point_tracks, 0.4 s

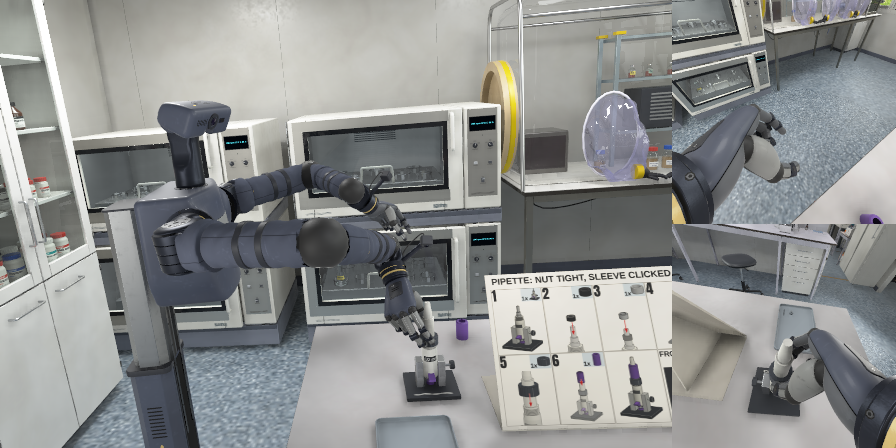R 201 243 1081, 53 84 9, -28 28 -92, 33, tips 14 21 124, 24 69 126, 6 70 125, -10 41 57, -22 41 51. L 207 26 1466, 61 79 1, -33 27 -91, 32, tips 15 -14 125, 15 -79 126, 6 -44 74, -9 -41 66, -21 -39 59. Base. Camera 1554, -8 -96 -25
0: (398.2, 288.7, 1.070)
1: (428.0, 328.5, 1.106)
2: (425.4, 340.3, 1.057)
3: (0.014, 0.021, 0.124)
4: (0.024, 0.069, 0.126)
5: (0.006, 0.070, 0.125)
6: (-0.010, 0.041, 0.057)
7: (-0.022, 0.041, 0.051)
10: (380.2, 199.8, 1.465)
11: (403.0, 234.4, 1.443)
12: (406.6, 229.5, 1.490)
13: (0.015, -0.014, 0.125)
14: (0.015, -0.079, 0.126)
15: (0.006, -0.044, 0.074)
16: (-0.009, -0.041, 0.066)
17: (-0.021, -0.039, 0.059)
base: (0.000, 0.000, 0.000)

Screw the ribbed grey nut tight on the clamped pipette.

0: (409.9, 281.5, 1.103)
1: (434.3, 331.7, 1.090)
2: (420.3, 336.8, 1.073)
3: (0.017, 0.032, 0.122)
4: (0.023, 0.063, 0.124)
5: (0.006, 0.066, 0.124)
6: (-0.010, 0.043, 0.056)
7: (-0.022, 0.042, 0.051)
10: (380.5, 200.0, 1.465)
11: (403.3, 234.6, 1.443)
12: (406.9, 229.7, 1.490)
17: (-0.021, -0.040, 0.058)
